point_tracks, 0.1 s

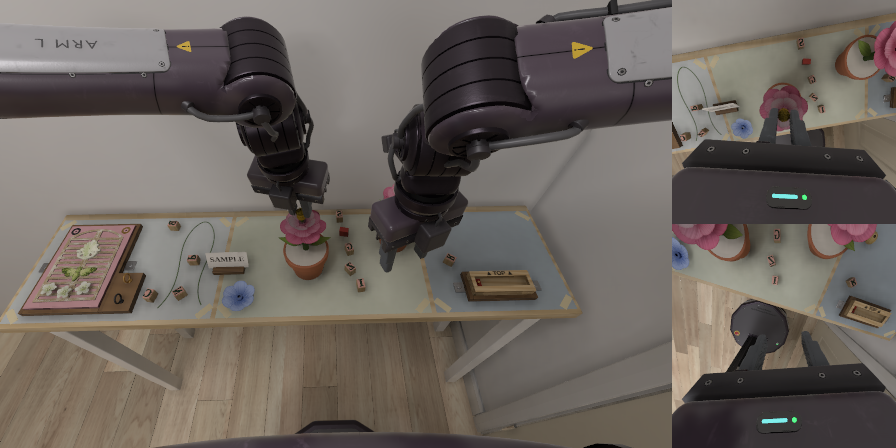R 102 47 470, 0 62 79, 92 -32 25, 50. L -64 -27 558, 6 44 90, 97 18 -15, 17. Base. Camera 631, 0 -62 -79
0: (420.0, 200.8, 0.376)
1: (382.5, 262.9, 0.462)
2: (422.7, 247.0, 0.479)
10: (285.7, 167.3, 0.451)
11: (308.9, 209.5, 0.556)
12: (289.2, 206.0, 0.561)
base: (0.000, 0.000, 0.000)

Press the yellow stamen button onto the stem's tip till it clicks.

0: (420.3, 201.0, 0.375)
1: (382.7, 263.1, 0.461)
2: (422.9, 247.2, 0.478)
10: (286.2, 168.7, 0.453)
11: (307.4, 210.1, 0.558)
12: (291.2, 207.2, 0.563)
